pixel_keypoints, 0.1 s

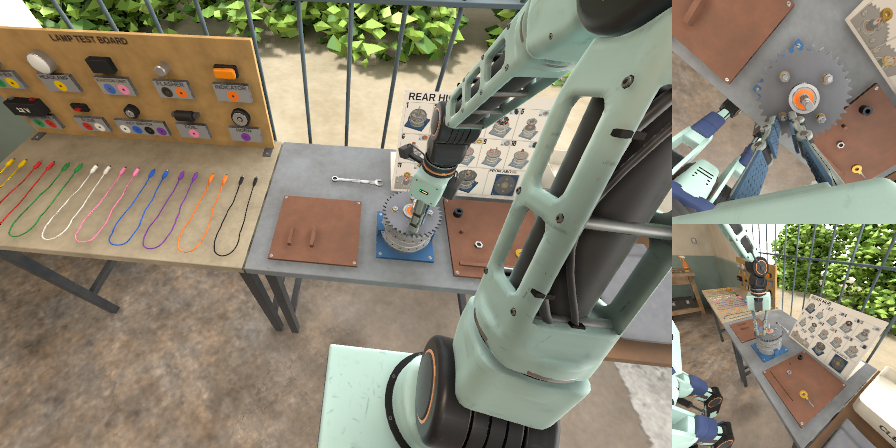R 198 -6 707, 0 58 82, 58 -67 47, 18. Base. Camera 711, 0 -57 -82

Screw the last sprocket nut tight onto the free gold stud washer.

R592445500577501503582488497 B500500500
